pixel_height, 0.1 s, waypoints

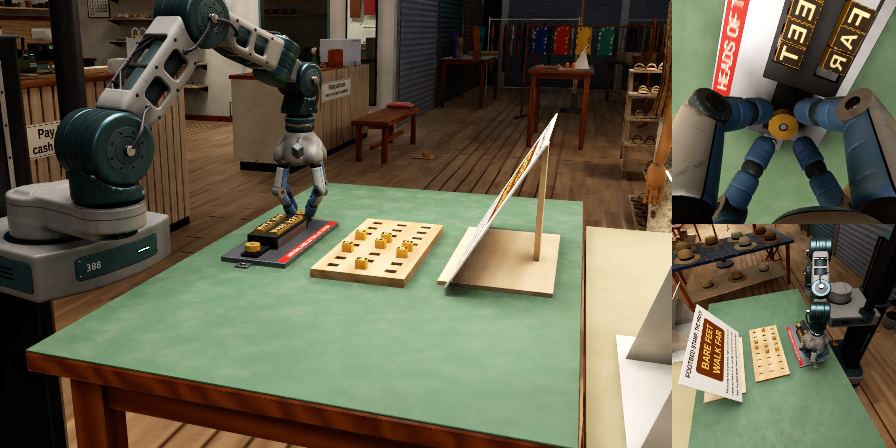R -72 357 1423, 0 100 0, -71 0 71, 32, tips 0 -26 158, 25 0 158, 0 25 157, -25 0 158. Base. Camera 400, 0 27 96, 100 0 0

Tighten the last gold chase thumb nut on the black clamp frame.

R300207039499389500500t500500500i500500500m500500500r500500499 B500500500
